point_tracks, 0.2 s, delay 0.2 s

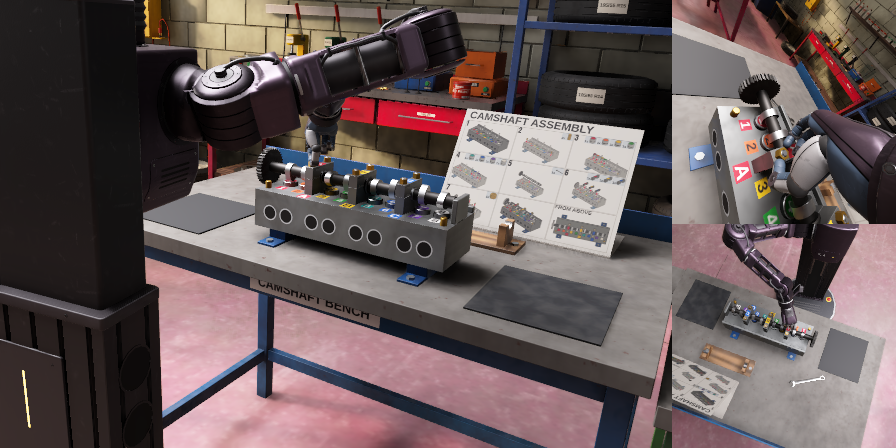R -47 -119 1278, -5 95 30, -13 -31 94, 10, tips 14 24 91, 15 55 92, 6 36 62, -8 34 56, -18 33 50. Base. Camera 445, 5 -95 -31
0: (314.2, 105.3, 1.242)
1: (312.5, 166.4, 1.264)
2: (311.2, 163.2, 1.292)
3: (0.014, 0.024, 0.091)
4: (0.015, 0.055, 0.092)
5: (0.006, 0.036, 0.062)
6: (-0.008, 0.034, 0.056)
7: (-0.018, 0.033, 0.050)
base: (0.000, 0.000, 0.000)

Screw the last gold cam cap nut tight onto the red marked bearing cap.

0: (314.4, 105.7, 1.244)
1: (315.2, 166.6, 1.268)
2: (308.6, 163.5, 1.293)
3: (0.014, 0.023, 0.091)
base: (0.000, 0.000, 0.001)
